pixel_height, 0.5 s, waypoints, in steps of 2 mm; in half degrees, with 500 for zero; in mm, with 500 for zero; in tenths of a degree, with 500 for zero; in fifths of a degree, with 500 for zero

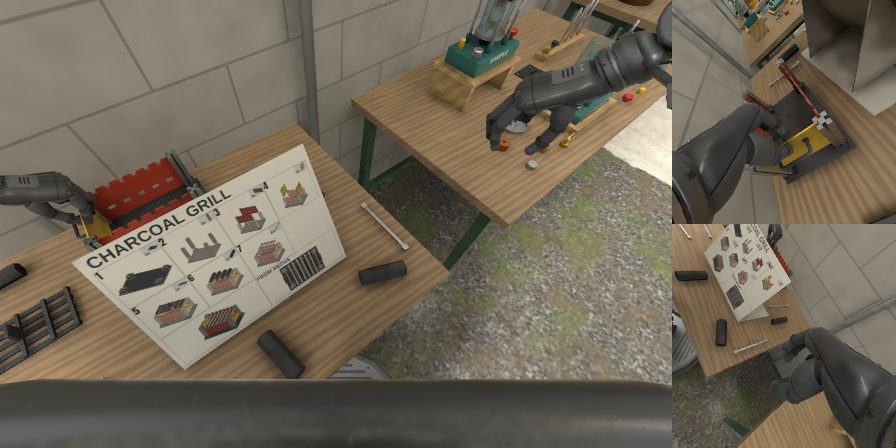R 301 355 379, 0 100 0, -95 0 32, 40, tips 15 19 124, 23 74 126, 7 74 125, -10 41 67, -21 39 60. L -538 532 343, 3 100 1, -81 3 -58, 0, tips 15 -41 125, 23 -54 126, 7 -54 125, -10 -43 56, -22 -42 51. Base. Head 0 58. Camera 1458, 0 85 53, 100 0 0

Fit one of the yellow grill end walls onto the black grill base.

R514143551500500500499t500500500i500500500m500500500r500500499l500500500 L084219460500500500501t500495498i500503499m500503499r500501500l500500500 B500500500
